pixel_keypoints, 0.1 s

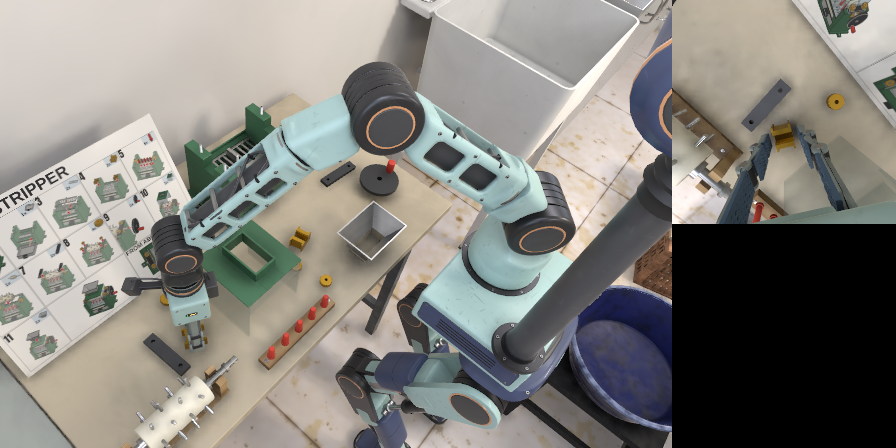R -266 197 1003, -13 59 79, -36 -77 52, 45. Base. Camera 1749, 13 -59 -80

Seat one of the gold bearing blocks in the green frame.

R352614508361683507353637507 B500500500
